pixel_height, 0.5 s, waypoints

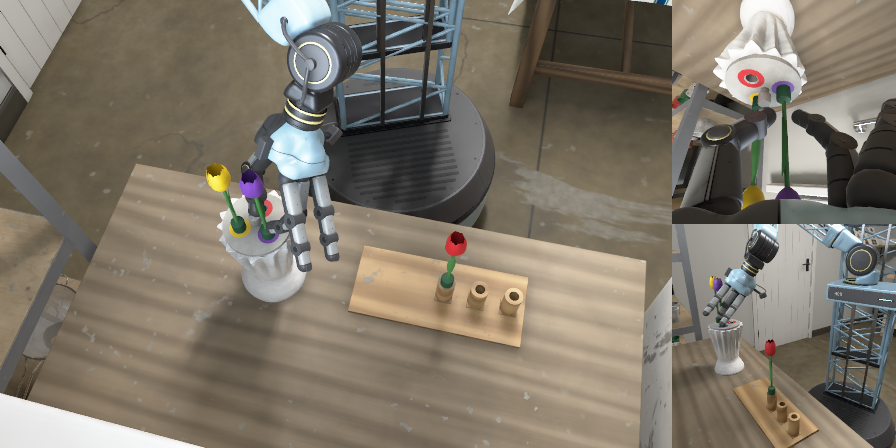R -165 885 484, -40 82 -41, 65 -6 -75, 20, tips 0 -23 176, 30 124 158, 0 21 178, -30 125 157. Camera 1152, -5 88 46, 100 6 0

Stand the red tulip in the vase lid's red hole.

R375170279500480500501t500501499i500501499m500499499r500499501
